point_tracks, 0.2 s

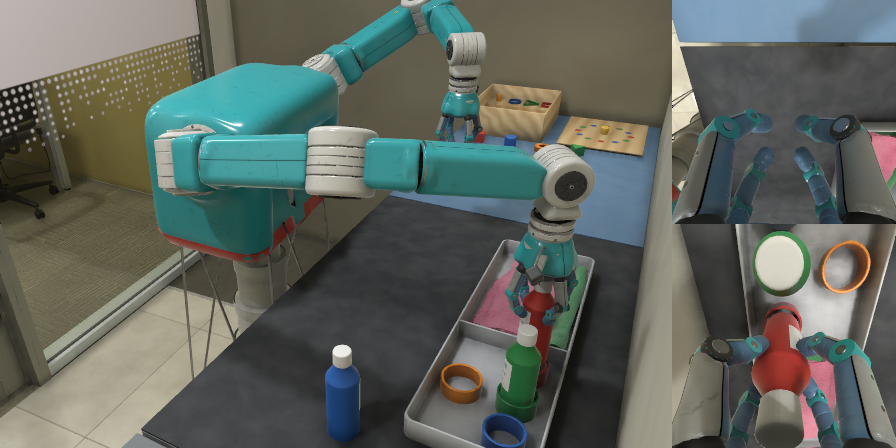R 302 125 861, 2 88 47, -27 -44 85, 40, tips 0 -27 123, 24 0 122, 0 27 123, -30 0 123. L 276 -178 1305, 2 88 47, 96 -15 24, 32, tips 0 23 123, 23 0 123, 0 -23 123, -23 0 123. Base. Camera 1465, -2 -88 -47
0: (548.4, 236.3, 0.805)
1: (548.3, 317.9, 0.836)
2: (525.2, 295.1, 0.887)
3: (0.000, -0.027, 0.123)
4: (0.024, 0.000, 0.122)
5: (0.000, 0.027, 0.123)
6: (-0.030, 0.000, 0.123)
10: (461.1, 92.4, 1.249)
11: (466.8, 143.3, 1.312)
12: (446.1, 146.0, 1.299)
13: (0.000, 0.023, 0.123)
14: (0.023, 0.000, 0.123)
15: (0.000, -0.023, 0.123)
16: (-0.023, 0.000, 0.123)
base: (0.000, 0.000, 0.000)

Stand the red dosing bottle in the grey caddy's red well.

0: (547.8, 239.4, 0.807)
1: (544.8, 317.8, 0.844)
2: (527.5, 300.4, 0.883)
3: (0.000, 0.002, 0.107)
4: (-0.012, 0.000, 0.098)
5: (-0.002, -0.012, 0.098)
6: (0.009, 0.000, 0.098)
10: (461.0, 92.4, 1.249)
11: (466.8, 143.3, 1.312)
12: (445.9, 145.9, 1.299)
15: (0.000, -0.022, 0.123)
